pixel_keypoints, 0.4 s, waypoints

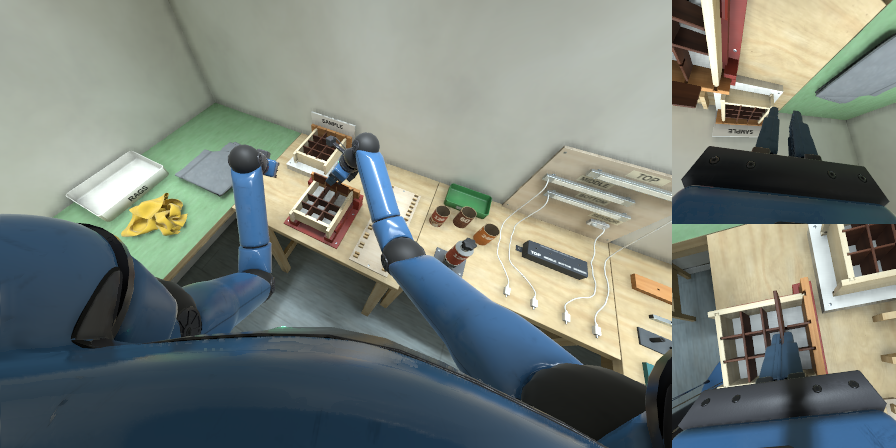R -18 -159 815, -45 25 86, 47 -75 47, 4. L -230 -191 774, -3 -15 99, -97 -25 -7, 18. Base. Camera 771, 0 -52 -85

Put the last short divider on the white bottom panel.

R507417530492440530493436524 L422411499428414500438419500 B500500500
